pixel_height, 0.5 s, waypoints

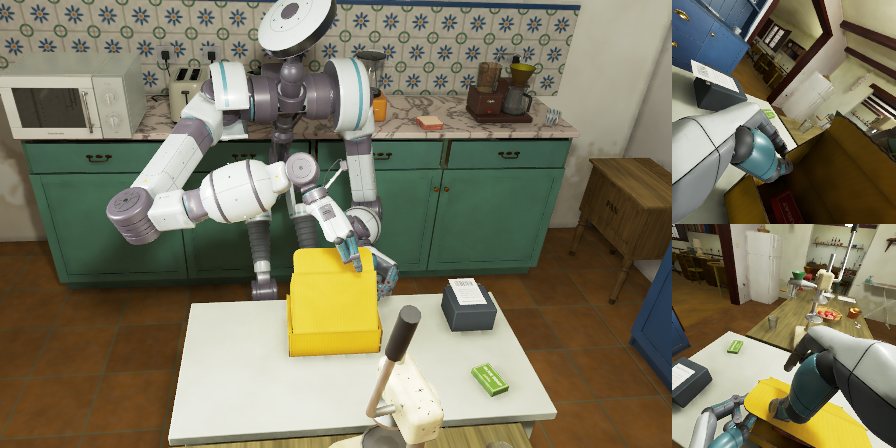R 79 790 1107, 41 91 6, 22 -3 -98, 35, tips 23 21 153, 21 97 155, 9 55 93. L 144 925 1121, -25 27 -93, -96 0 26, 0, tips 21 -48 154, 27 -66 154, 9 -56 78. Base. Camera 1034, 2 53 85, 100 -4 0

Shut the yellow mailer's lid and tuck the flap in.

R352270199476502513494t498504501i500495500m500500500 L373294108501501500500t508475490i502515494m500500500 B500500500
